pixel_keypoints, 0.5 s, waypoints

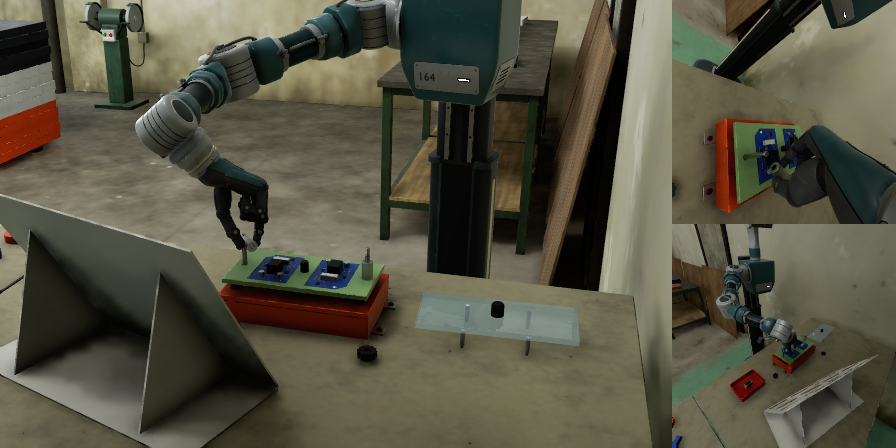R -140 24 1291, 16 98 7, 88 -17 45, 4, tips 15 32 124, 16 59 126, 7 45 64, -10 42 56, -22 41 51. Base. Camera 624, 0 -93 -37

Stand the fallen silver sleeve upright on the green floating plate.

R391382482404493496416488491t501514496i502487496m500500499r499501499l500500500 B500500500
